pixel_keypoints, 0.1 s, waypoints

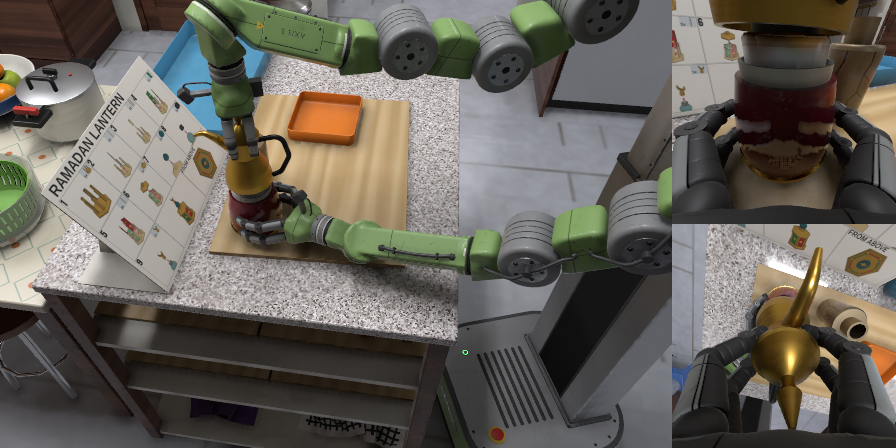R -176 -151 1005, 3 66 75, -22 -73 65, 34, tips 19 -24 145, 18 26 146, -18 27 146, -18 -25 145. L -162 -32 1133, -85 -27 45, 50 -66 57, 100, tips 19 58 148, 18 -58 147, -18 -59 147, -18 59 147. Base. Camera 879, -2 -66 -75

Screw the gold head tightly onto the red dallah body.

R398308512408398516406378506t499527488i500458478m500459479r500540480 L470499501437453497409500504t500470499i501553491m500555492r500440490 B500500500
